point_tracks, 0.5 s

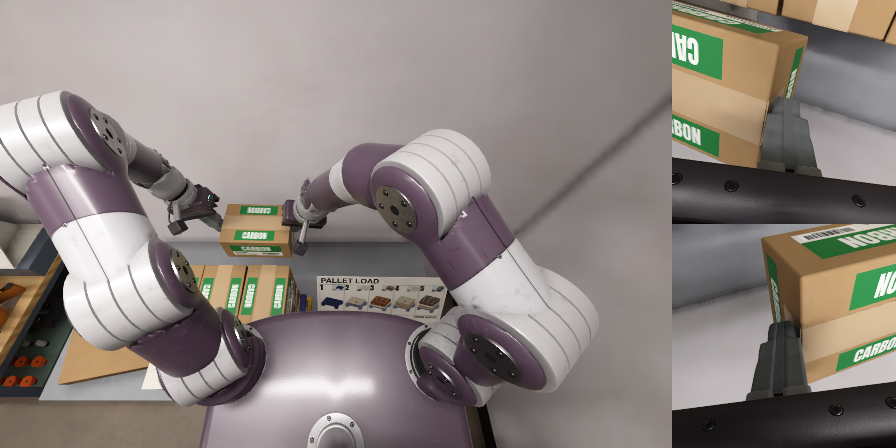R -107 4 715, -35 27 90, -94 -9 -34, 0. L -301 4 712, 29 50 82, -96 17 24, 0. Base. Head 0 58. Camera 1083, 0 -53 -85
0: (305.8, 210.6, 0.607)
1: (297.7, 225.0, 0.718)
2: (290.2, 224.4, 0.711)
10: (185.6, 197.8, 0.614)
11: (216.2, 225.0, 0.714)
12: (222.7, 223.7, 0.709)
base: (0.000, 0.000, 0.000)
head: (-0.001, 1.014)

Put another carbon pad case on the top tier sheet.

0: (241.2, 226.2, 0.575)
1: (247.2, 239.1, 0.688)
2: (238.8, 238.6, 0.683)
10: (134.4, 211.8, 0.587)
11: (168.9, 238.7, 0.688)
12: (176.0, 237.9, 0.685)
head: (-0.003, 1.013)
